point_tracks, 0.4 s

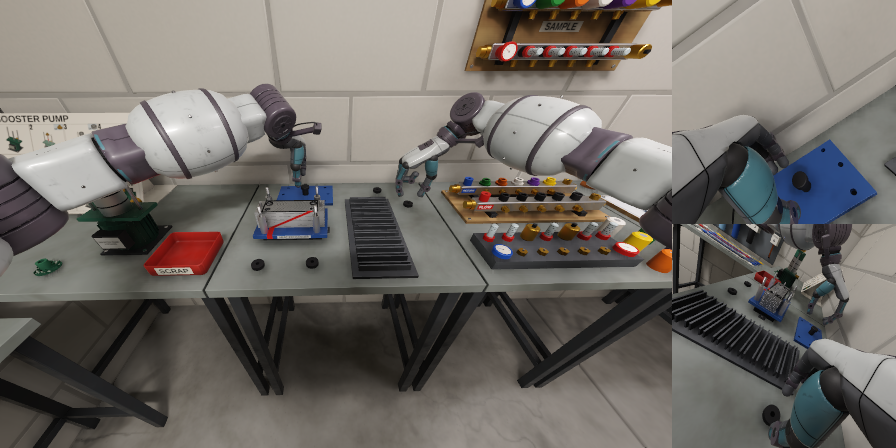R 240 -104 716, -1 79 61, -100 -4 4, 25, tips 21 27 153, 22 89 155, 9 54 93. L -120 -157 730, 1 76 65, 1 65 -76, 50, tips 21 -23 153, 29 -93 155, 6 -93 154. Base. Head -1 37. Camera 1229, 0 -79 -61
0: (418.9, 153.5, 0.643)
1: (417.1, 190.6, 0.715)
2: (403.0, 190.1, 0.717)
3: (0.021, 0.027, 0.153)
4: (0.022, 0.089, 0.155)
5: (0.009, 0.054, 0.093)
10: (293.4, 137.8, 0.652)
11: (296.9, 180.3, 0.704)
12: (299.3, 169.8, 0.757)
13: (0.021, -0.023, 0.153)
14: (0.029, -0.093, 0.155)
15: (0.006, -0.093, 0.154)
base: (0.000, 0.000, 0.000)
head: (-0.025, 0.654)

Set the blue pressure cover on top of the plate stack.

0: (418.4, 154.6, 0.644)
1: (416.7, 191.5, 0.717)
2: (402.7, 191.1, 0.718)
3: (0.022, 0.027, 0.153)
5: (0.008, 0.054, 0.093)
10: (298.7, 141.6, 0.676)
11: (301.8, 182.3, 0.729)
12: (303.6, 171.7, 0.782)
head: (-0.026, 0.654)
